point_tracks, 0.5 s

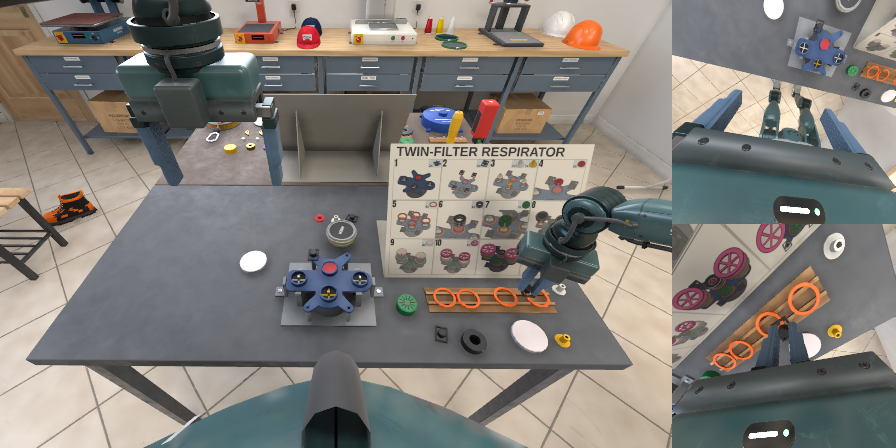R 394 127 592, 0 71 70, 89 32 -32, 14. L -130 -59 342, 0 71 70, 100 0 0, 110. Base. Head 0 45. Camera 571, 0 -71 -70
0: (561.1, 246.8, 0.508)
1: (519.6, 282.1, 0.598)
2: (538.1, 288.5, 0.587)
10: (187.1, 58.8, 0.257)
11: (279.2, 172.2, 0.342)
12: (168.2, 172.2, 0.342)
base: (0.000, 0.000, 0.000)
head: (0.000, 0.780)

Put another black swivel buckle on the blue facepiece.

0: (483.8, 226.5, 0.517)
1: (455.1, 264.9, 0.606)
2: (469.6, 269.6, 0.597)
10: (187.0, 58.9, 0.257)
11: (279.2, 172.3, 0.341)
12: (168.2, 172.4, 0.341)
